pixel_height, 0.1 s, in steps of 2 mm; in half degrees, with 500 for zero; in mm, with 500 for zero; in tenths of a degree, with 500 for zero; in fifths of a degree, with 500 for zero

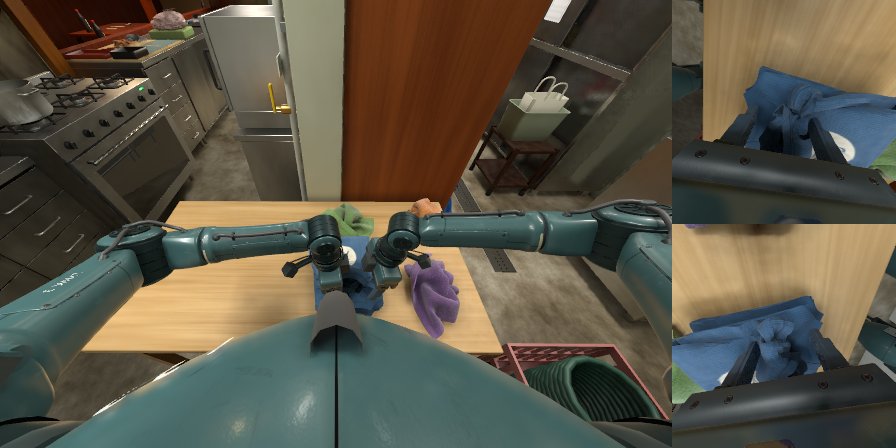R 87 540 273, -22 98 -2, 12 1 -99, 71. L -9 539 265, 7 100 1, -12 0 99, 70. Base. Head 0 49. Camera 1408, 0 75 66, 100 0 0

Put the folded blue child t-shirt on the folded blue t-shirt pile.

R368282433500500500505 L332285434499500500506 B500500500 E500500
